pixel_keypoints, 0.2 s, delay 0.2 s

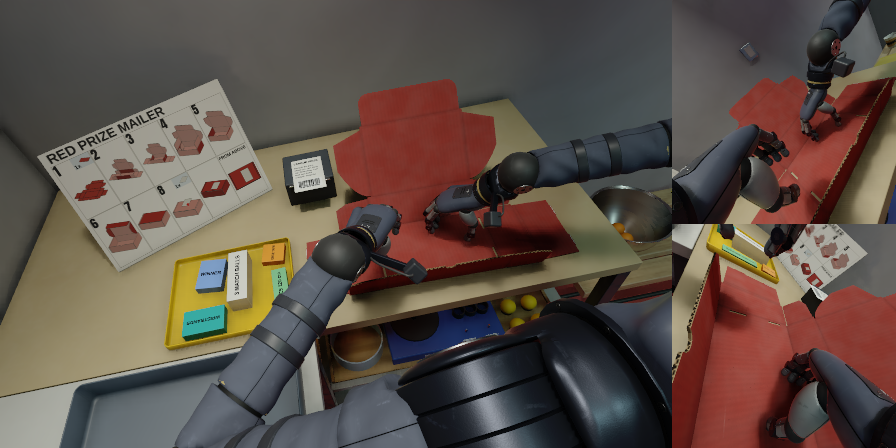R 251 18 908, 12 65 75, -89 -27 38, 60, tips 14 9 124, 21 85 125, 4 82 125, -13 84 122, -28 86 109. L 96 35 762, 24 39 89, -32 90 -31, 41, tips 15 -19 125, 21 -75 125, 4 -76 125, -13 -76 122, -28 -78 109. Base. Camera 739, -13 -65 -75

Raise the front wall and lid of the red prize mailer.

R618463516630525515597511512t501503501i500499500m500501501r501500500l500499500 L535483519541543517549504515t500500500i500499500m500500500r500501500l500500500 B500500500
